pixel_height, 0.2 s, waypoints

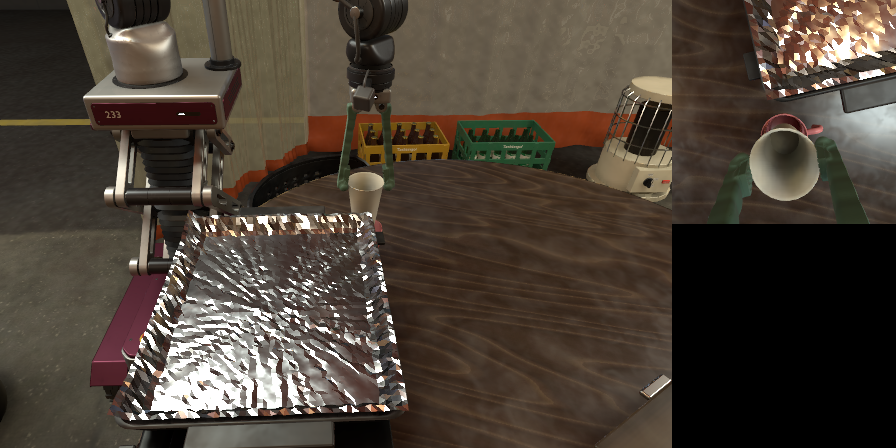R 50 378 664, 0 100 -4, -100 0 -3, 58. Camera 540, 0 57 82, 100 0 0

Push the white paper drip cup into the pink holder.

R365180162500500500499
